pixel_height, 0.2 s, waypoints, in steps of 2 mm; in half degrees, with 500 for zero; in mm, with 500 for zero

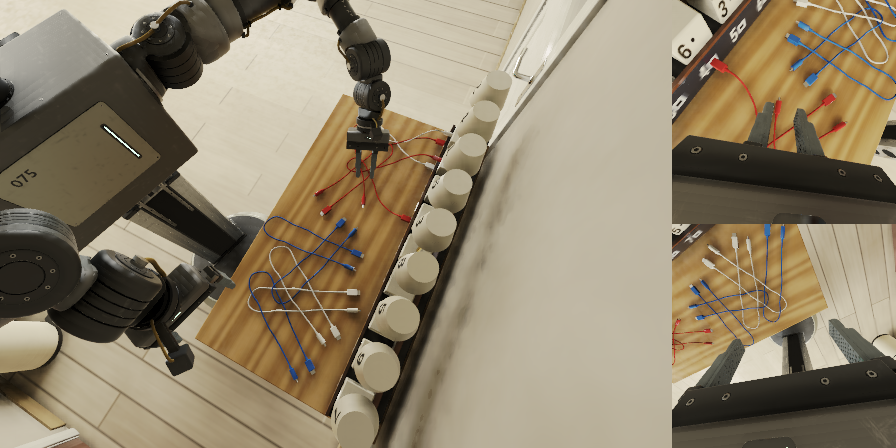R -252 518 38, 0 100 0, -67 0 -74, 110. L 49 755 429, -6 78 -62, -99 1 11, 28. Camera 1728, -4 94 34, 100 4 0

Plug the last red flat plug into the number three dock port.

R200308605500500500500 L340185476501557501500
